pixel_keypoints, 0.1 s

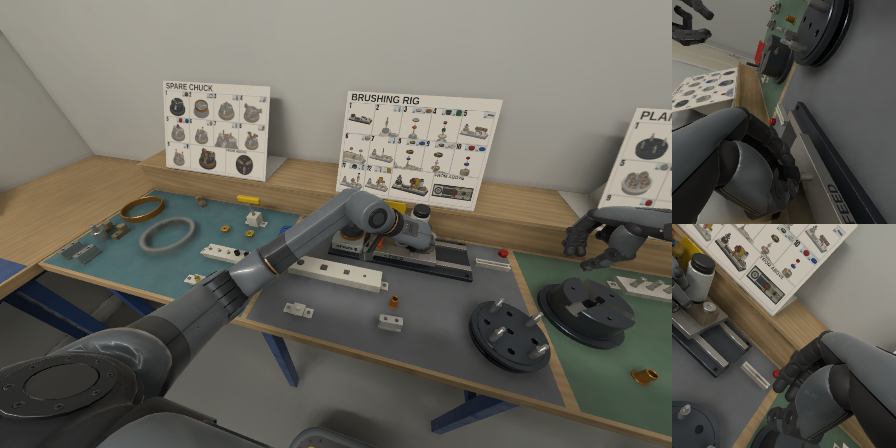R 444 58 403, 0 75 67, 9 -66 74, 16, tips 17 31 123, 25 63 124, 6 63 125, -13 40 67. L 208 61 613, 23 30 93, -96 -11 27, 13, tips 17 -36 122, 25 -65 125, 6 -66 125, -14 -42 57. Base. Head 15 42. Camera 1399, 0 -74 -67

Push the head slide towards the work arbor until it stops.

R804465497752560492736534503t500499500i500500500m500500500r500500500 L572513503565530500573531506t503474488i498520492m500520490r500501501 B500500500
